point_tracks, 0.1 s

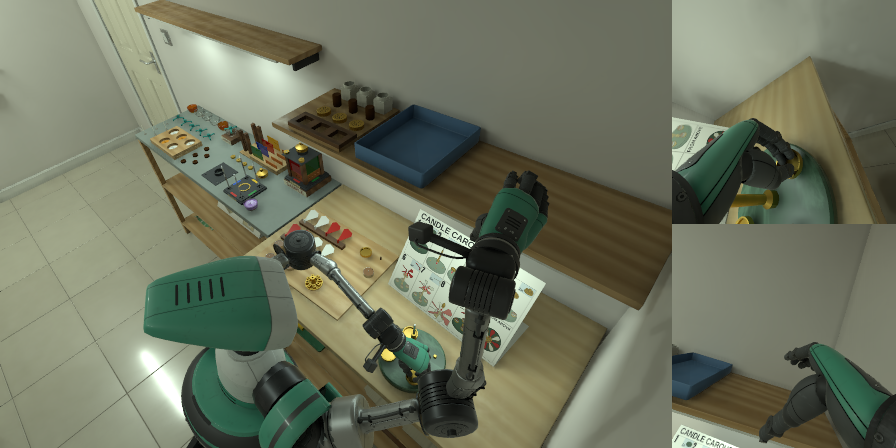R 265 -28 648, 23 -8 97, 51 -84 -19, 96, tips 15 -12 123, 21 106 124, 4 106 125, -13 107 122, -28 104 102. L 216 422 1087, 11 68 73, -89 -25 37, 4, tips 15 -37 125, 24 -56 125, 6 -56 126, -10 -40 66, -21 -39 60. Base. Camera 1133, -9 -71 -70
0: (508.6, 210.0, 0.531)
1: (474.1, 235.4, 0.659)
2: (515.3, 176.5, 0.636)
3: (0.015, -0.012, 0.123)
4: (0.021, 0.106, 0.124)
5: (0.004, 0.106, 0.125)
6: (-0.013, 0.107, 0.122)
7: (-0.028, 0.104, 0.102)
10: (413.7, 355.5, 0.999)
11: (408.2, 372.2, 1.091)
12: (416.3, 375.5, 1.082)
13: (0.015, -0.037, 0.125)
14: (0.024, -0.056, 0.125)
15: (0.006, -0.056, 0.126)
16: (-0.010, -0.040, 0.066)
17: (-0.021, -0.039, 0.060)
base: (0.000, 0.000, 0.000)

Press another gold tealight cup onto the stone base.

0: (508.9, 210.0, 0.531)
1: (474.3, 235.4, 0.659)
2: (515.5, 176.5, 0.636)
10: (414.0, 355.8, 1.002)
11: (408.0, 372.2, 1.095)
12: (416.9, 375.9, 1.085)
13: (0.015, -0.036, 0.125)
14: (0.024, -0.057, 0.125)
15: (0.006, -0.058, 0.127)
16: (-0.010, -0.040, 0.065)
17: (-0.021, -0.039, 0.059)
